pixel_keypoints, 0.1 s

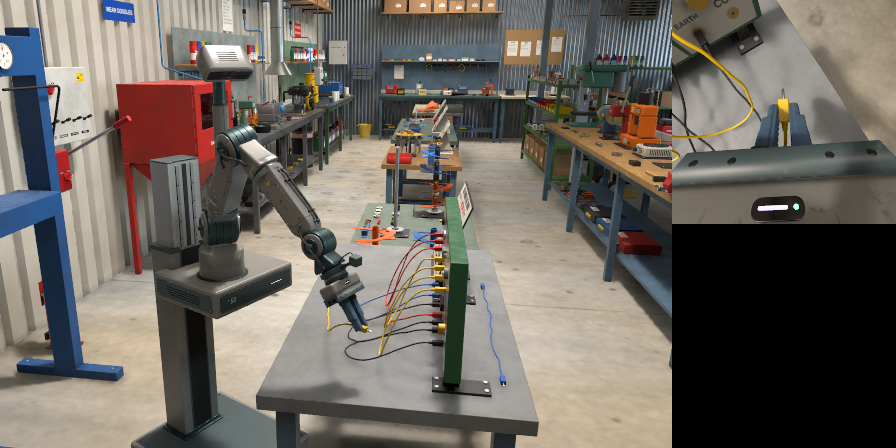R 59 247 1424, 46 89 -9, -58 22 -78, 12. Base. Camera 773, 0 -96 -28

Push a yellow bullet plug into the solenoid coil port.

R514605473541666479538671484 B500500500
